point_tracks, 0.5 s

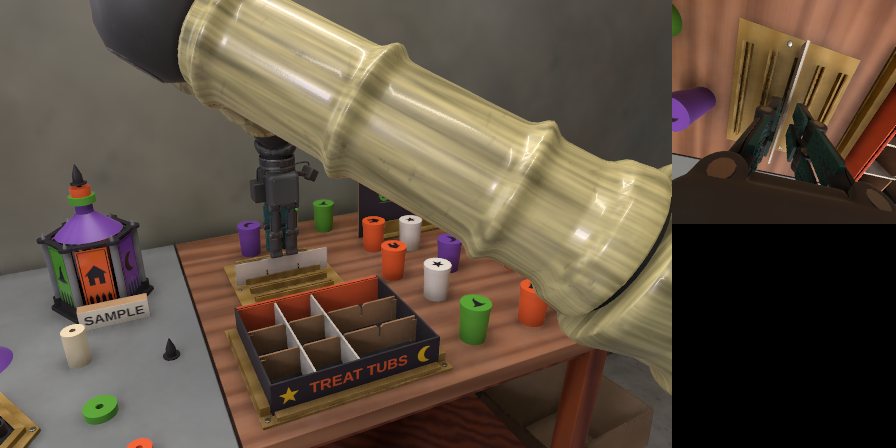R -103 38 982, 1 92 39, 39 36 -85, 18. Base. Camera 1302, -1 -92 -40
0: (277.2, 182.6, 0.936)
1: (277.5, 239.1, 0.999)
2: (283.5, 246.9, 0.966)
base: (0.000, 0.000, 0.000)

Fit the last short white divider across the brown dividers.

0: (278.4, 197.2, 0.947)
1: (278.6, 252.1, 1.010)
2: (284.6, 260.3, 0.977)
